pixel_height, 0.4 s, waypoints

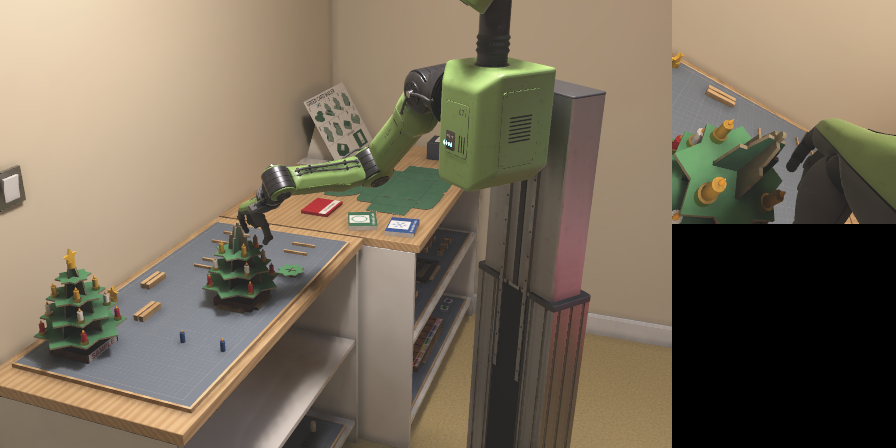R -217 763 1772, 5 98 19, -68 -11 73, 42, tips 14 8 118, 15 87 120, 7 43 74, -10 40 66. Base. Camera 949, 0 38 92, 100 1 0

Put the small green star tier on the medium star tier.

R255235186500500500501t500499501i500500501m500501500r500500500 B500500497
